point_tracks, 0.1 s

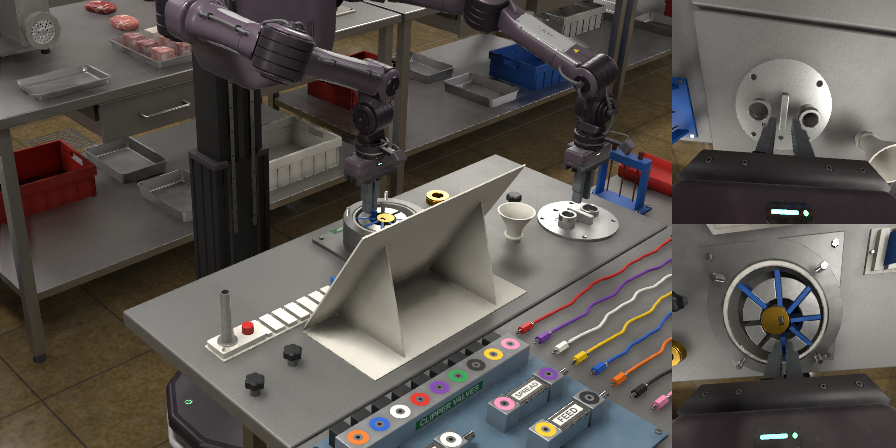R 71 -37 1990, -1 88 48, -74 32 -59, 5. L 542 -64 2075, -1 88 48, -73 32 -60, 21. Base. Camera 1013, 1 -87 -49
0: (370.1, 154.1, 1.932)
1: (372.8, 203.9, 1.998)
2: (364.4, 207.5, 1.983)
10: (587.9, 144.3, 2.017)
11: (574.9, 196.9, 2.062)
12: (585.5, 191.2, 2.087)
base: (0.000, 0.000, 0.000)

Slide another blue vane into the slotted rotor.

0: (369.9, 154.0, 1.933)
1: (375.2, 202.7, 2.002)
2: (361.6, 208.5, 1.979)
10: (587.9, 144.2, 2.017)
11: (574.8, 196.8, 2.062)
12: (585.5, 191.1, 2.087)
